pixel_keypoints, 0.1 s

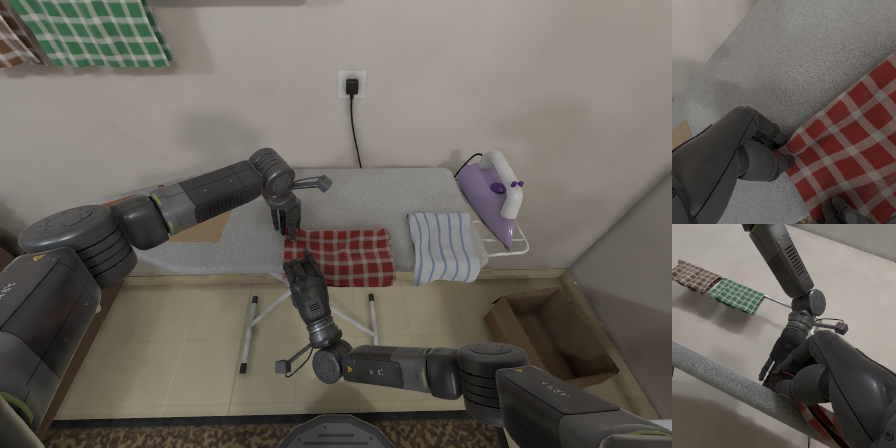R -108 103 694, -42 -53 73, -8 -78 -62, 0, tips 16 40 126, 22 52 126, 3 49 126, -12 47 122, -28 90 109. L -109 28 749, -2 89 45, -4 45 -89, 0, tips 16 -43 124, 21 -57 126, 4 -57 125, -13 -63 121, -28 -60 109. Base. Head 0 49. Camera 1483, 0 -66 -75

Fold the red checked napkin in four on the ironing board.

R471623504454571504452562504t501519493i498488495m501494497r500501500l500500500 L454448501t500493498i500505498m500502500r500500500l500500500 B500500500 E500500
